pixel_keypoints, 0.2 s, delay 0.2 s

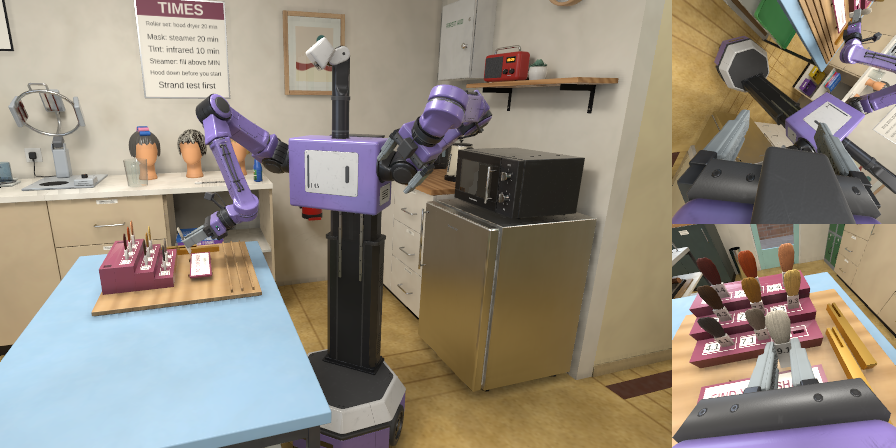R -465 53 1350, -86 52 -3, -23 -33 91, 21. L 146 -126 1022, -37 53 77, -57 -78 27, 94. Base. Camera 516, 1 -96 -27

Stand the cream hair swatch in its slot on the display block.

R373505529336521519336518505 L585369500 B500500500
